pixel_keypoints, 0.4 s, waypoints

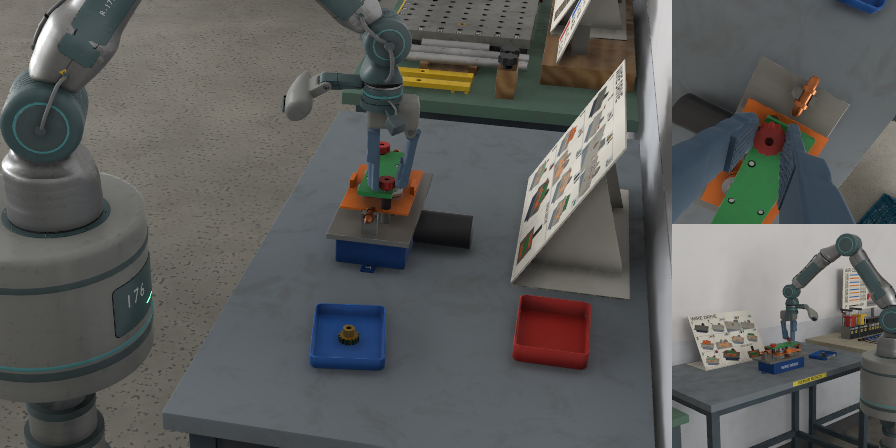R 71 -71 1856, -2 88 47, -100 -3 1, 27. Base. Camera 941, 2 -89 -46

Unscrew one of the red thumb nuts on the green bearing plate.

R549336496549434500544441491 B500500500
